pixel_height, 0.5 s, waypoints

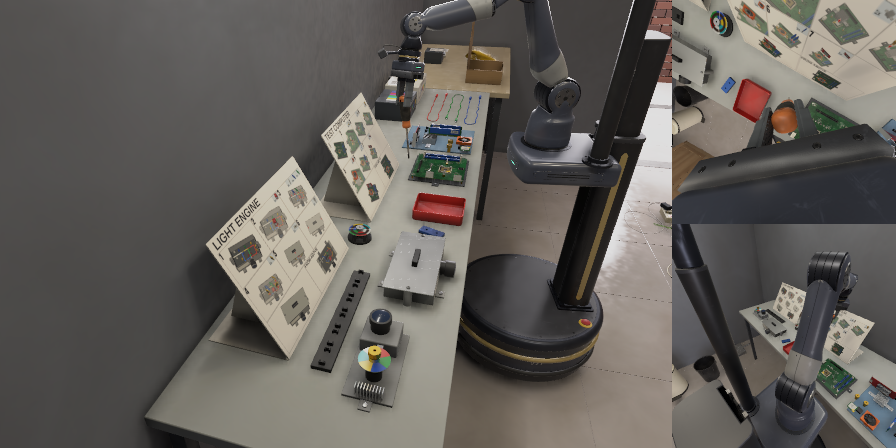R 199 474 1461, -11 97 -22, -45 15 88, 31. Base. Camera 771, -1 53 85, 100 2 0

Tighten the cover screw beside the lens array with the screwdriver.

R407115298509467519490 B500500500
